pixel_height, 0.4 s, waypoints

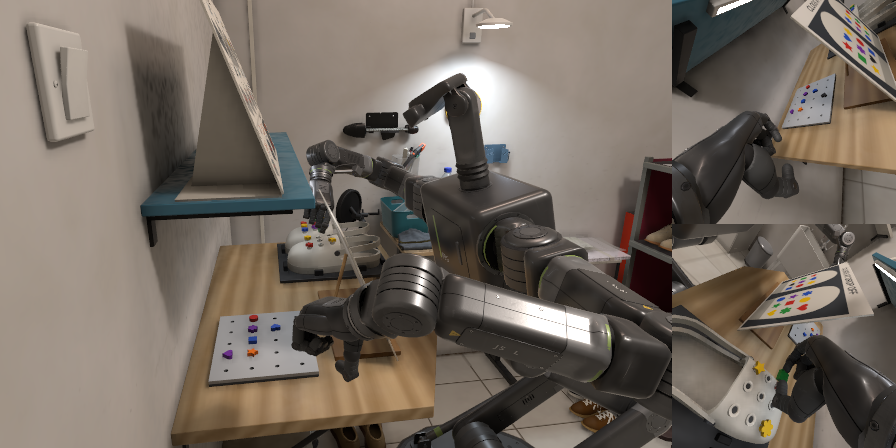R -47 391 1208, -20 98 -4, 16 -1 -99, 5, tips 18 32 107, 18 59 108, 7 44 68, -10 42 60, -22 41 55. L -18 385 593, -19 96 19, 66 27 -70, 23, tips 16 -20 106, 16 -73 107, 6 -44 74, -10 -40 66, -21 -39 59. Base. Camera 514, 0 29 96, 100 1 0

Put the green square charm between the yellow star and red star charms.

R319232122500500500497t500502499i501496498m500500500r500500500l500500499 L325360129500500500501t501501500i500500500m500500500r500500500l500500500 B500500500
